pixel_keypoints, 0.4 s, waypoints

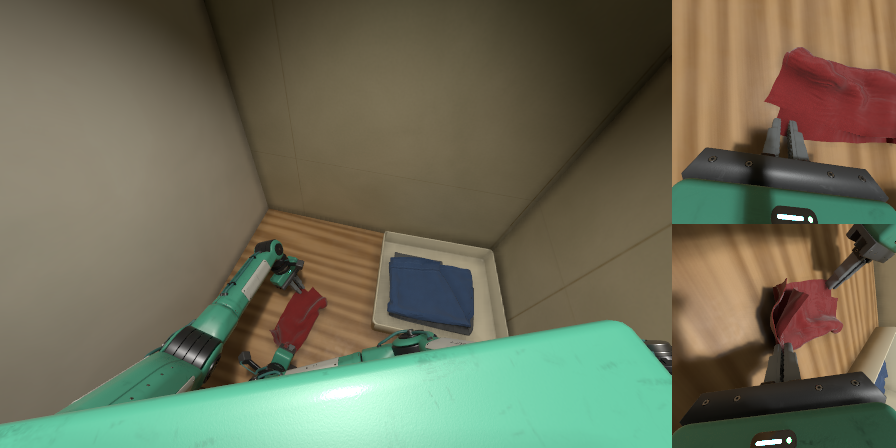R -142 394 788, 15 -2 99, 38 -92 -8, 2. L -135 240 942, 40 73 56, -49 69 -54, 11. Base. Head -9 52. Camera 906, 0 -62 -79

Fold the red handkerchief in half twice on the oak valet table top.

R440725500450698500455685501 L446565501461601501465590501 B500499500 E501501
